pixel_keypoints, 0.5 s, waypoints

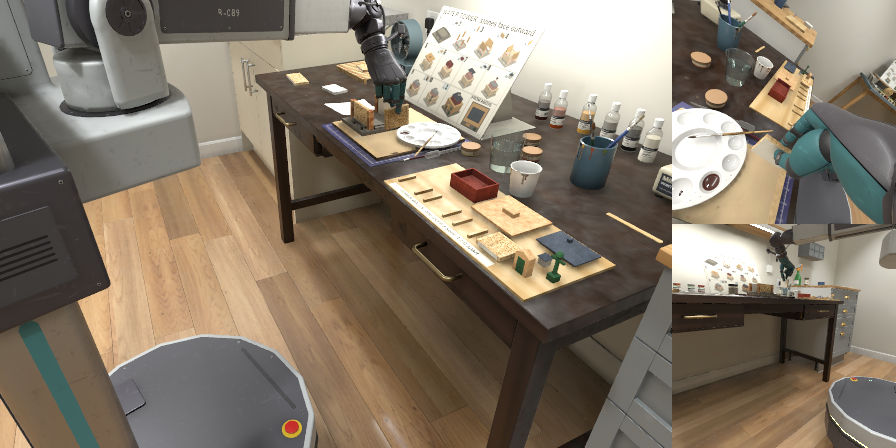R 143 -282 1153, 12 81 57, 35 50 -79, 0, tips 15 43 121, 16 61 122, 7 34 74, -8 29 65, -17 31 57. Base. Camera 1267, -2 -84 -54

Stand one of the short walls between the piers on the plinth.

R539223569543292567547295568t502515493i502486496m500499495r499500498l500500501 B500500500
